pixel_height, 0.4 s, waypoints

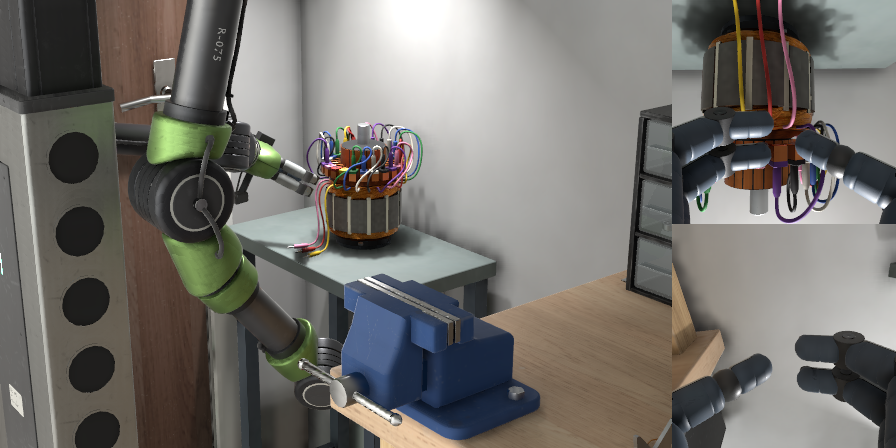R 192 673 1459, 77 0 64, -64 -1 77, 14, tips 0 -16 130, 12 15 131, -12 15 131. L -58 550 1876, 70 52 50, -54 -8 84, 14, tips 0 16 130, 12 -15 131, -12 -15 131. Base. Camera 672, 0 32 95, 100 1 0

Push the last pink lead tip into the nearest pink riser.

R474345000t500500500i500500500m500500500 L302205078461506548501t500500500i500500500m500501499 B500500500
